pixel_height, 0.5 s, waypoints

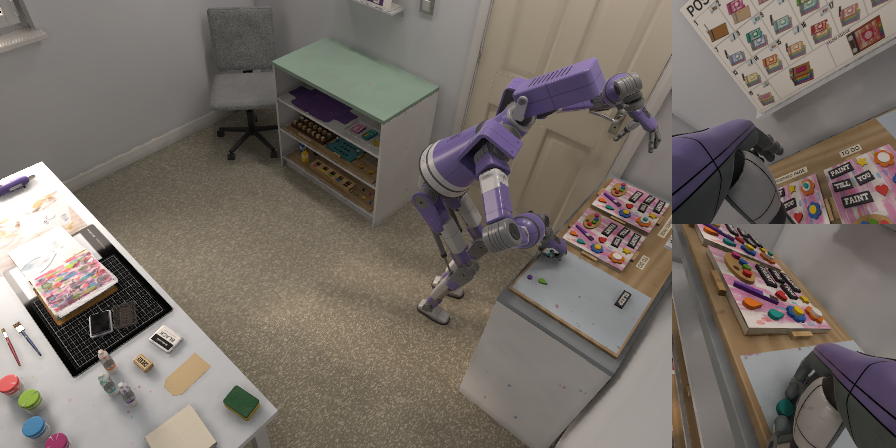R 840 1429 1210, 0 100 0, 99 0 -12, 12, tips 18 28 106, 17 66 107, 7 43 74, -10 40 66. L 1085 1041 1419, 0 100 0, -84 0 54, 96, tips 15 12 123, 21 -106 124, 4 -106 125, -13 -107 122. Base. Camera 1440, 1 72 70, 100 -1 0

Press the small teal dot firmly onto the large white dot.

R548257008500501500495t500501500i501494500m500500500r500500499 L633143399500500500500 B500500500
